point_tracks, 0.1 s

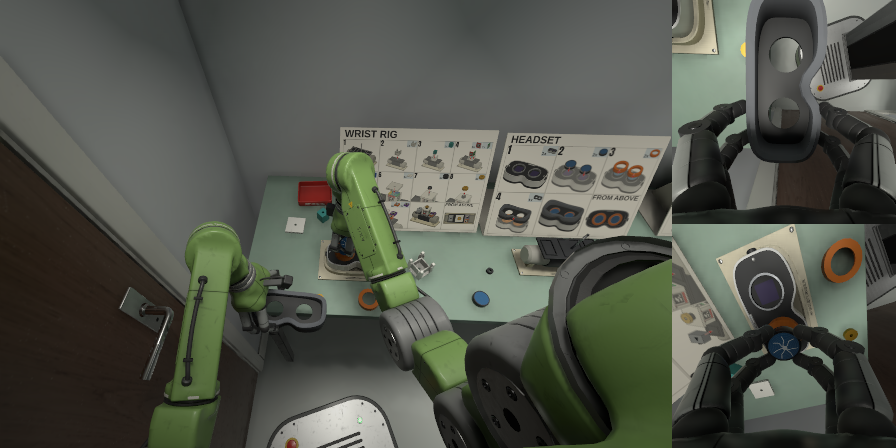R 30 48 799, 1 58 81, -34 77 -54, 20, tips 19 -18 145, 18 18 145, -18 18 145, -18 -18 145. L -148 185 684, 17 58 80, -4 81 -58, 75, tips 19 45 146, 18 -46 146, -18 -42 146, -18 41 146. Base. Head -17 54. Camera 783, 0 -58 -81
0: (347.7, 213.5, 0.702)
1: (348.9, 235.4, 0.810)
2: (343.9, 247.8, 0.789)
3: (0.019, -0.018, 0.145)
4: (0.018, 0.018, 0.145)
5: (-0.018, 0.018, 0.145)
6: (-0.018, -0.018, 0.145)
10: (246.8, 283.9, 0.588)
11: (264.9, 328.1, 0.656)
12: (272.0, 286.6, 0.711)
13: (0.019, 0.045, 0.146)
14: (0.018, -0.046, 0.146)
15: (-0.018, -0.042, 0.146)
16: (-0.018, 0.041, 0.146)
base: (0.000, 0.000, 0.000)
head: (-0.301, 0.948)

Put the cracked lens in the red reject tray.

0: (335.9, 212.0, 0.704)
1: (338.6, 236.8, 0.808)
2: (332.8, 243.5, 0.796)
3: (0.018, -0.010, 0.142)
4: (0.018, 0.007, 0.141)
5: (-0.018, 0.004, 0.140)
6: (-0.018, -0.004, 0.140)
10: (246.8, 284.0, 0.587)
11: (265.6, 324.6, 0.660)
12: (271.5, 289.7, 0.706)
13: (0.018, 0.012, 0.139)
14: (0.020, 0.005, 0.130)
15: (-0.016, 0.007, 0.128)
16: (-0.016, -0.009, 0.128)
